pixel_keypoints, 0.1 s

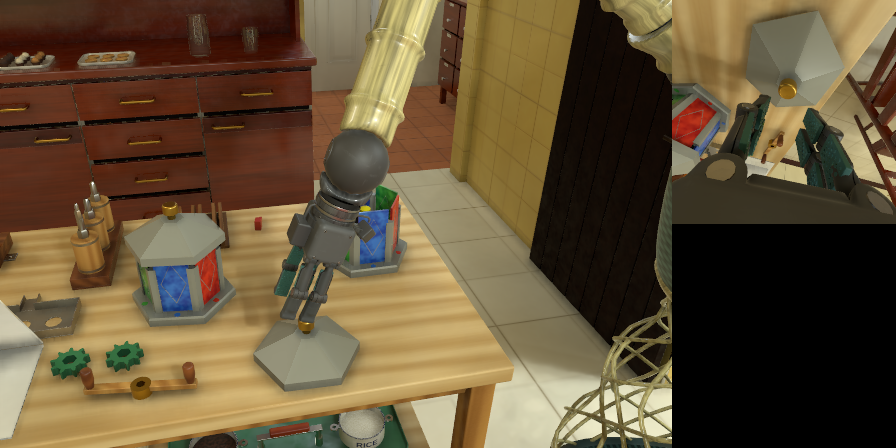R -59 111 855, -38 84 38, 25 49 -84, 46. Camera 641, 0 -87 -50

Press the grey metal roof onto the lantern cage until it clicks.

R490514503457593505465635501
